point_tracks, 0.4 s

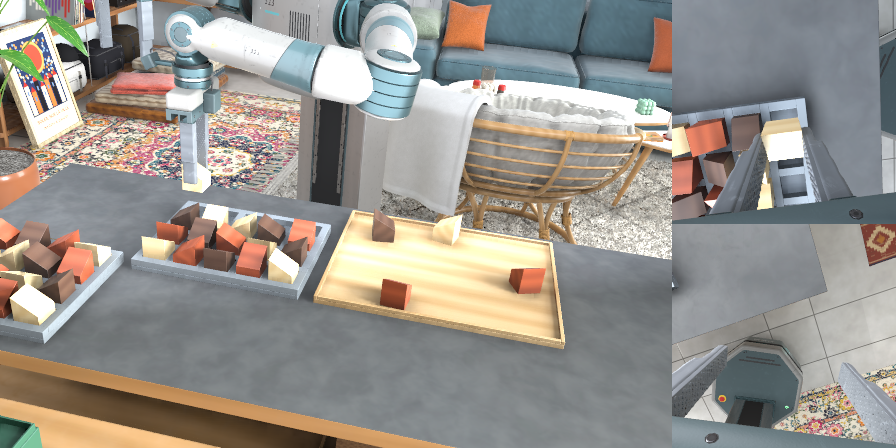R -433 -362 1391, -7 88 47, -77 -35 54, 128. L -259 -97 1249, -7 88 47, 21 -45 87, 39. Base. Camera 620, 7 -88 -47
0: (120.3, -13.6, 1.334)
1: (147.1, 54.9, 1.351)
2: (104.0, 39.9, 1.431)
10: (192.9, 108.4, 1.192)
11: (201.0, 164.8, 1.274)
12: (188.6, 176.9, 1.223)
base: (0.000, 0.000, 0.000)

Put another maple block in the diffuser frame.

0: (120.2, -13.5, 1.334)
1: (147.0, 55.1, 1.351)
2: (103.9, 40.1, 1.431)
10: (193.6, 115.6, 1.199)
11: (200.5, 172.4, 1.276)
12: (190.4, 182.1, 1.235)
base: (0.000, 0.000, -0.001)
